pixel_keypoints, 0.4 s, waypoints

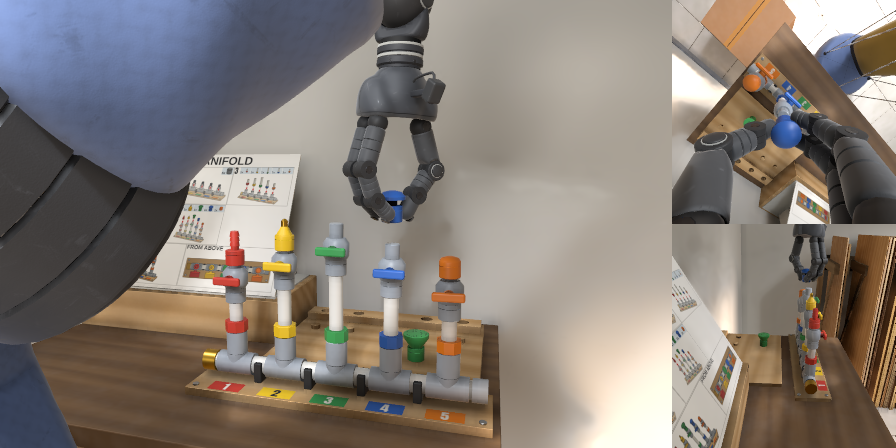R 76 -25 691, -3 99 11, -91 1 -41, 16, tips 0 -21 176, 15 17 178, -15 17 177. Camera 1168, -1 -99 -14

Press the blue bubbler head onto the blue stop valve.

R560350500563487495549487504t500516494i500487495m500490496
